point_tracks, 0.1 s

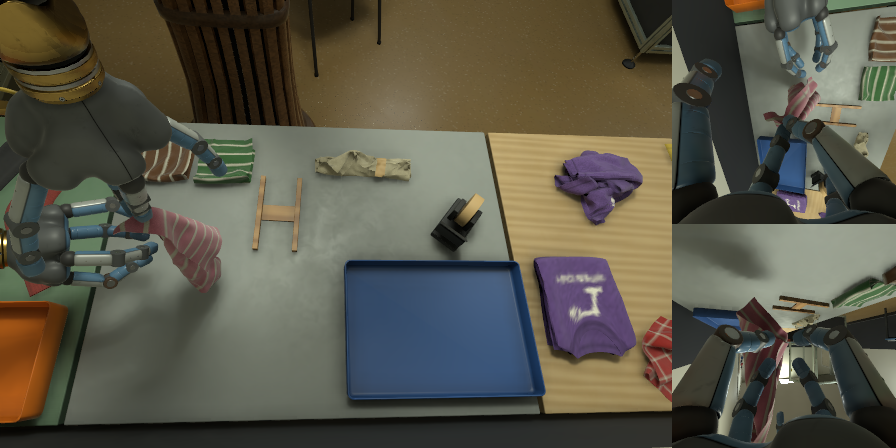R -348 32 643, 77 -2 64, 18 -95 -25, 44, tips 0 -31 179, 32 0 179, 0 32 179, -32 0 179. L -245 -18 439, -14 54 83, -69 -65 31, 0, tips 0 11 182, 116 0 177, -4 -2 180, -115 0 177. Base. Camera 800, 7 -37 -93
0: (57.3, 244.9, 0.567)
1: (141.0, 257.1, 0.651)
2: (142.4, 223.9, 0.636)
3: (0.000, -0.031, 0.179)
4: (0.032, 0.000, 0.179)
5: (0.000, 0.032, 0.179)
6: (-0.032, 0.000, 0.179)
10: (95.2, 135.6, 0.340)
11: (131.3, 203.4, 0.442)
12: (139.7, 213.8, 0.436)
13: (0.000, 0.011, 0.182)
14: (0.116, 0.000, 0.177)
15: (-0.004, -0.002, 0.180)
16: (-0.115, 0.000, 0.177)
base: (0.000, 0.000, 0.000)

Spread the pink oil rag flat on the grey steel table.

0: (69.7, 242.7, 0.572)
1: (151.3, 253.3, 0.655)
2: (152.8, 223.9, 0.641)
3: (0.000, -0.029, 0.179)
4: (0.030, 0.000, 0.179)
5: (0.000, 0.030, 0.179)
6: (-0.030, 0.000, 0.179)
10: (95.4, 135.8, 0.340)
11: (131.5, 203.4, 0.442)
12: (139.9, 213.9, 0.436)
13: (0.000, -0.021, 0.161)
14: (0.116, 0.000, 0.176)
15: (0.000, 0.037, 0.152)
